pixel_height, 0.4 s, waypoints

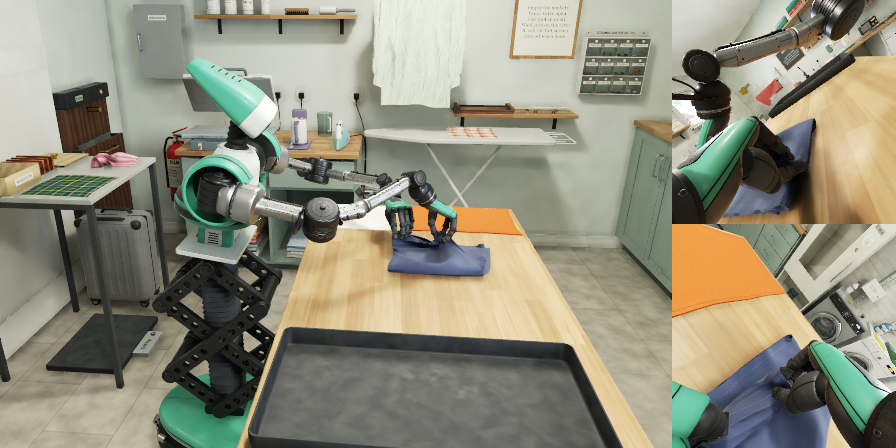R 326 675 1603, 1 100 -7, 98 1 22, 2, tips 16 33 124, 21 51 126, 4 50 125, -12 47 121, -28 50 110. L 192 681 1631, 10 85 -52, -14 53 83, 2, tips 12 -30 124, 21 -48 125, 2 -48 126, -12 -48 121, -28 -49 109. Base. Camera 879, 0 37 93, 100 0 0

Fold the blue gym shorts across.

R440237201499500499498t503532486i499480490m501490495r500500500l500500500 L396236194500500500498t507468486i498518491m503509495r500501500l500500500
